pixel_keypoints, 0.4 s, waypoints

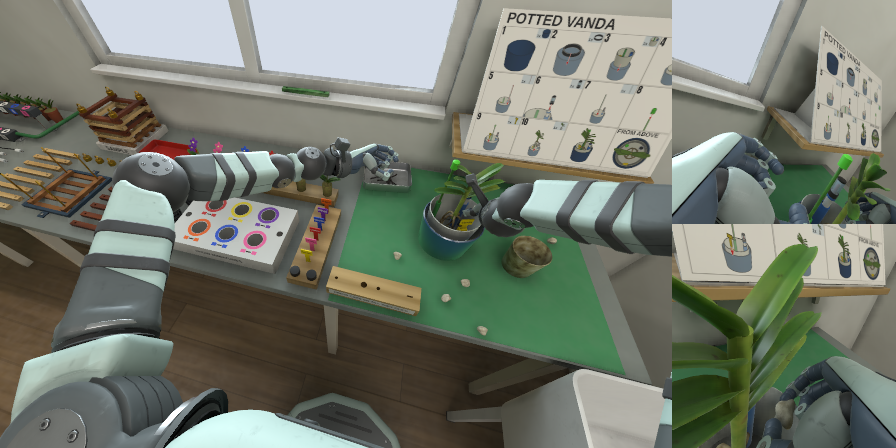R 346 -35 678, -25 7 97, 93 -25 26, 9, tips 14 23 91, 15 53 92, 6 37 57, -8 35 51. L 140 -130 622, 90 44 -2, -37 73 -58, 21, tips 14 -16 90, 14 -62 92, 5 -37 63, -8 -34 56. Base. Head 15 51. Camera 1446, 0 -62 -78

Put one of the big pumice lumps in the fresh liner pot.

R678468497629481496641476499t499494500i500506500m500500500r500500500 L513381499t500501500i501500500m500500500r500500500 B500500500
